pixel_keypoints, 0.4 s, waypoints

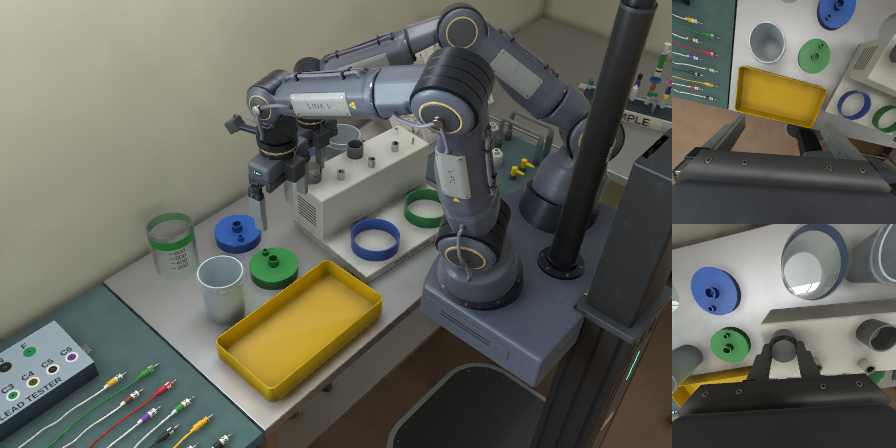R -53 -129 1563, 0 75 66, 76 -43 48, 34. L -96 -35 1248, 1 74 67, 56 -55 61, 110. Base. Camera 1121, 0 -75 -66

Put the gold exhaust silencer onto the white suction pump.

R474346500463423498488404503 L442388500 B500500500
